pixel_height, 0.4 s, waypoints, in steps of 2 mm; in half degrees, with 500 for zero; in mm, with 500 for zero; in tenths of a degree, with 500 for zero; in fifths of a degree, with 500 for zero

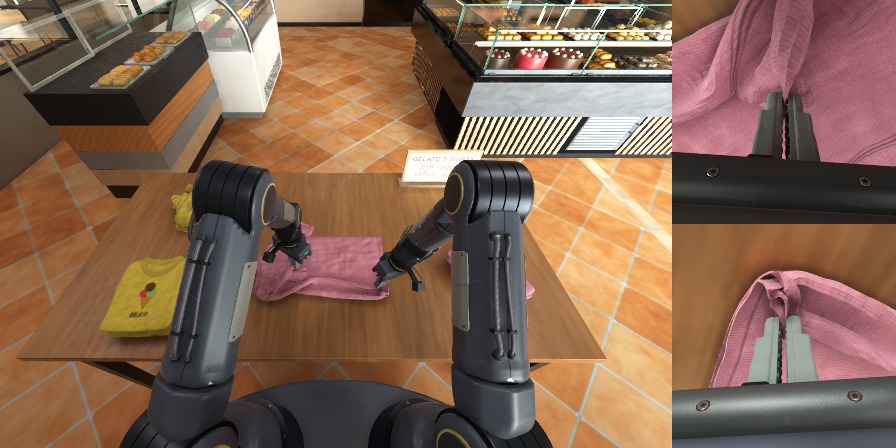R 135 757 417, -31 95 0, -84 -28 -47, 4. L -128 728 470, 0 100 0, -80 0 60, 2. Base. Head 0 49. Camera 1592, 0 75 66, 100 0 0

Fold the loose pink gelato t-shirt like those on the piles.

R379284423509470495499 L288262449500529500499 B500500500 E501500
